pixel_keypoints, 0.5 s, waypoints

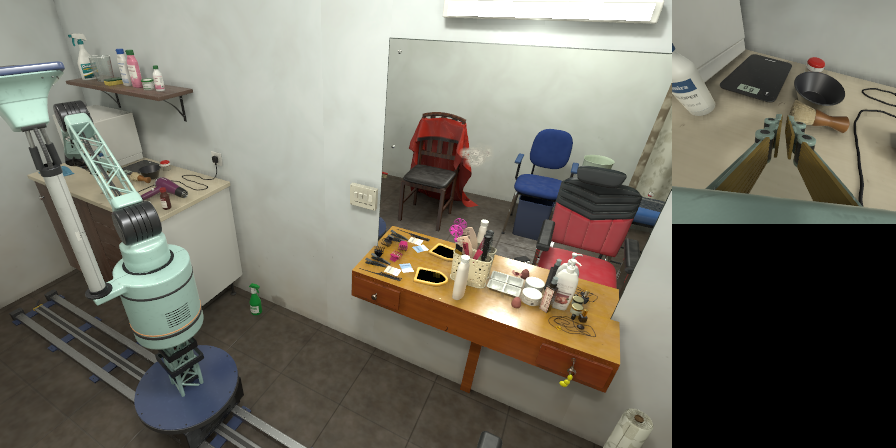R -1322 -305 2463, 26 17 95, 94 16 -29, 8. Base. Camera 1957, -1 -86 -51

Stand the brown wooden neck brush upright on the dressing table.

R279406487285417489297416489 B500500500
